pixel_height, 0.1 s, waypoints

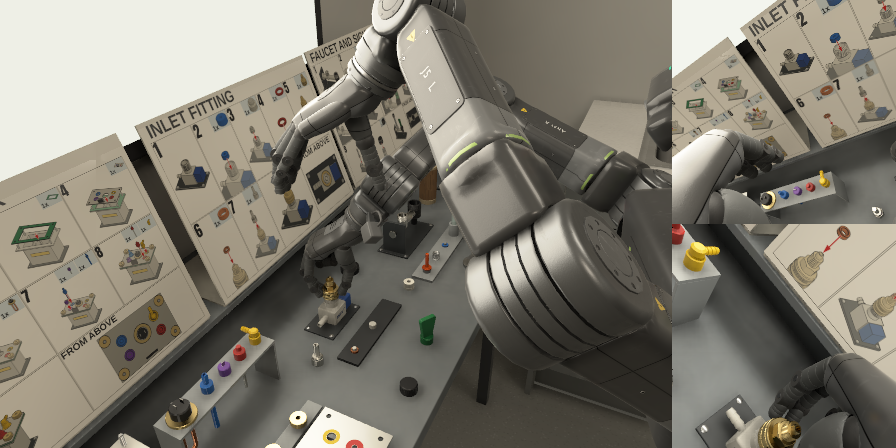R -44 568 748, 0 100 0, -99 0 16, 23, tips 16 28 124, 24 66 125, 6 67 126, -10 40 62, -21 39 55. L -22 288 601, 0 100 0, 97 0 -23, 96, tips 15 12 123, 21 -106 124, 4 -106 125, -13 -107 122, -28 -104 102. Base. Camera 638, -3 51 86, 100 6 0

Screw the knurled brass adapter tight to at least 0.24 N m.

R330287070500586500485t501517495i498491497m500489496r500500497l501499499 L332178350500500500500 B500499500
